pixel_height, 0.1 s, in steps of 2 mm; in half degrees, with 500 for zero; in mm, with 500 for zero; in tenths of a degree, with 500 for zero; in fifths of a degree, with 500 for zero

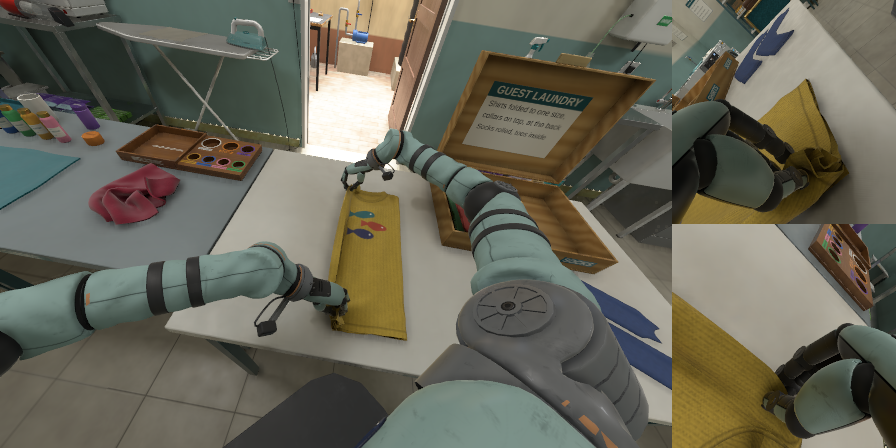R 102 478 578, 0 100 0, -96 0 28, 0, tips 16 39 101, 18 51 105, 6 49 105. L 46 480 172, 21 98 -3, -97 21 -9, 0, tips 16 -37 103, 18 -50 106, 2 -43 104. Base. Head -34 40. Camera 1312, 8 75 65, 99 -10 0

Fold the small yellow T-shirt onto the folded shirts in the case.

R349189413500500500500t503530480i498474485m498487493 L331311413500500500500t503465476i498530483m502510494
